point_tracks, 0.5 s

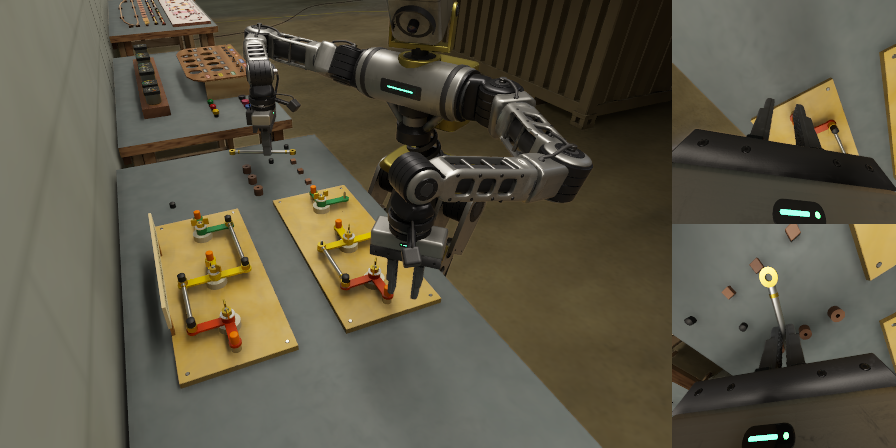R -186 -203 1247, 1 81 58, -1 58 -81, 7. L 113 107 765, 0 82 57, -94 -19 28, 28. Base. Camera 1496, -1 -82 -58
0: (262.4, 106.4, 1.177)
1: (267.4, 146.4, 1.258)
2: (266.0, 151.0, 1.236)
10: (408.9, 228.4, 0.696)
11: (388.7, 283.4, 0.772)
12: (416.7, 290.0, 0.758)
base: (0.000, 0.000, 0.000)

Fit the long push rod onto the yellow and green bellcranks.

0: (290.9, 118.6, 1.109)
1: (295.7, 161.1, 1.186)
2: (292.2, 164.5, 1.170)
10: (409.2, 228.8, 0.697)
11: (389.0, 283.7, 0.772)
12: (417.1, 290.3, 0.758)
